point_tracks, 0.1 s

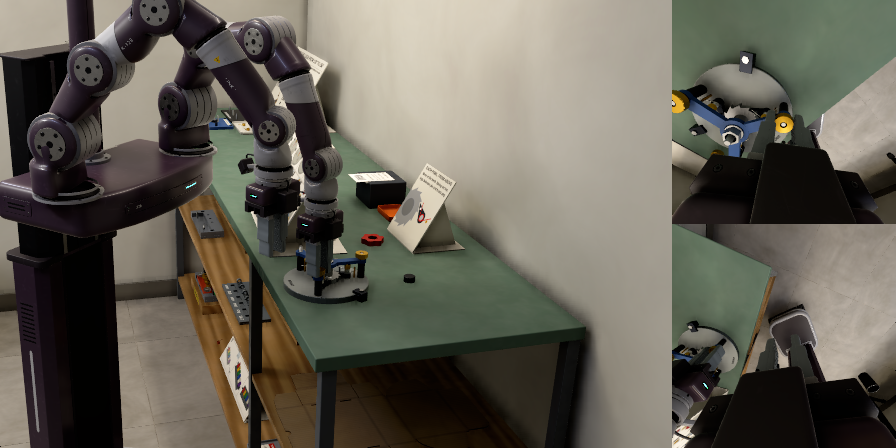R -116 41 1529, -4 94 34, -65 24 -73, 21. L -36 92 1749, -4 94 33, -64 23 -73, 25. Base. Camera 756, 4 -94 -34
0: (272.4, 182.8, 1.488)
1: (279.1, 242.8, 1.544)
2: (263.3, 248.5, 1.514)
10: (319.8, 212.8, 1.710)
11: (310.8, 270.2, 1.733)
12: (324.9, 264.4, 1.766)
base: (0.000, 0.000, 0.000)

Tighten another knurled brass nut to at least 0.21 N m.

0: (272.6, 182.9, 1.488)
1: (279.3, 242.9, 1.544)
2: (263.5, 248.7, 1.514)
10: (320.0, 213.1, 1.710)
11: (310.4, 268.4, 1.744)
12: (326.5, 266.7, 1.756)
